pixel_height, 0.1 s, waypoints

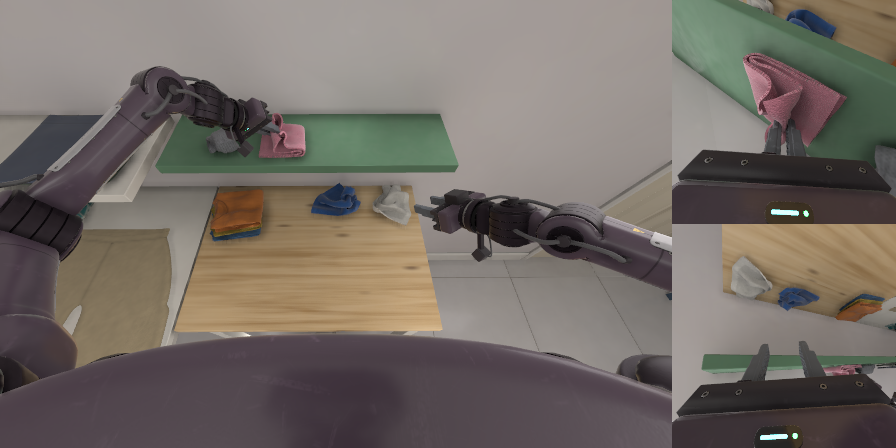R 227 498 364, -38 64 66, -87 0 -50, 42. L -174 442 576, 42 71 56, -84 54 -5, 7. Base. Head 0 58. Camera 836, 0 85 53, 100 0 0

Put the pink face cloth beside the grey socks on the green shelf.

R426204340 L268131391500500491498 B500501500 E499500
